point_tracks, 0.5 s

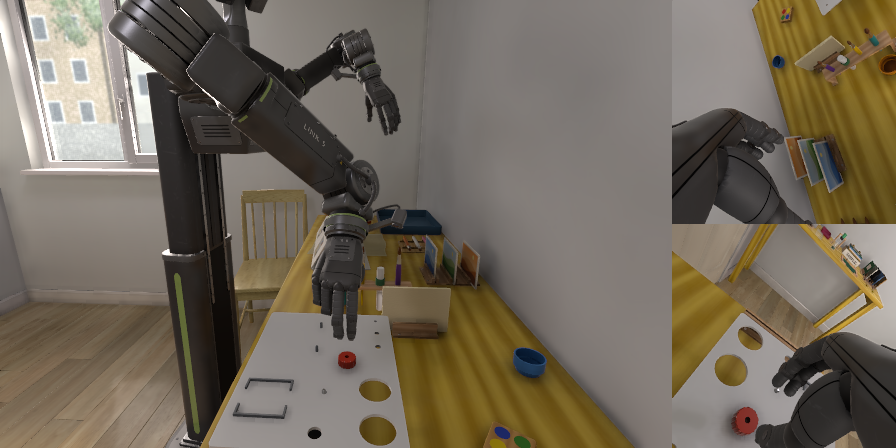R 17 137 463, 0 97 25, -18 25 -95, 34, tips 12 16 105, 20 62 106, 5 63 105, -8 34 56, -18 33 50. L 115 -271 906, 15 74 66, -41 -56 72, 81, tips 13 10 103, 18 -89 104, 3 -90 105, -11 -90 102, -24 -88 86. Base. Camera 406, 0 -97 -25
0: (348.1, 238.8, 0.432)
1: (349.9, 311.3, 0.488)
2: (344.3, 331.9, 0.437)
3: (0.012, 0.016, 0.105)
4: (0.020, 0.062, 0.106)
5: (0.005, 0.063, 0.105)
6: (-0.008, 0.034, 0.056)
7: (-0.018, 0.033, 0.050)
10: (373.8, 78.7, 0.827)
11: (368.2, 117.6, 0.943)
12: (386.8, 130.3, 0.870)
13: (0.013, 0.010, 0.103)
14: (0.018, -0.089, 0.104)
15: (0.003, -0.090, 0.105)
16: (-0.011, -0.090, 0.102)
17: (-0.024, -0.088, 0.086)
base: (0.000, 0.000, 0.000)

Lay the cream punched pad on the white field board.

0: (347.1, 237.2, 0.434)
1: (349.1, 309.7, 0.490)
2: (343.4, 330.0, 0.439)
7: (-0.017, 0.033, 0.050)
10: (372.9, 78.6, 0.830)
11: (367.6, 117.5, 0.945)
12: (386.0, 130.0, 0.872)
base: (-0.026, 0.009, 0.130)
